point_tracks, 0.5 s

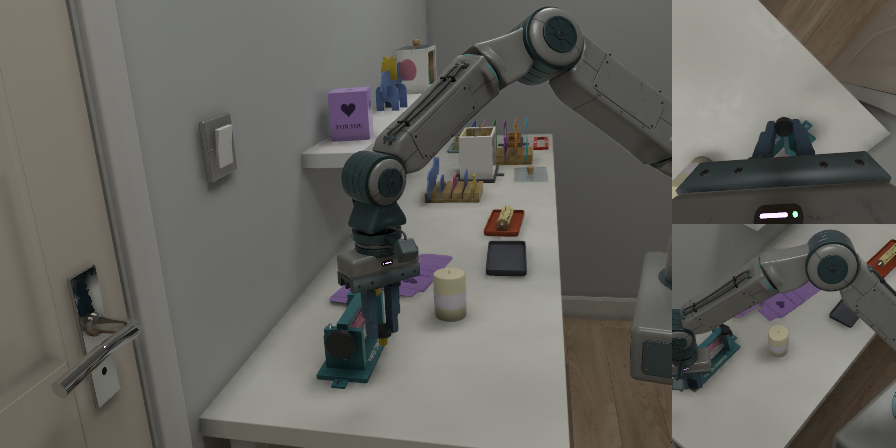R 68 150 973, 7 95 30, -88 20 -43, 24. Base. Camera 543, -8 -95 -30
0: (376.7, 248.2, 0.937)
1: (393.5, 321.1, 0.982)
2: (368.2, 329.0, 0.964)
base: (0.000, 0.000, 0.000)

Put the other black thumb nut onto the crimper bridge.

0: (342.6, 225.1, 0.969)
1: (350.9, 297.6, 1.013)
2: (346.1, 303.1, 0.995)
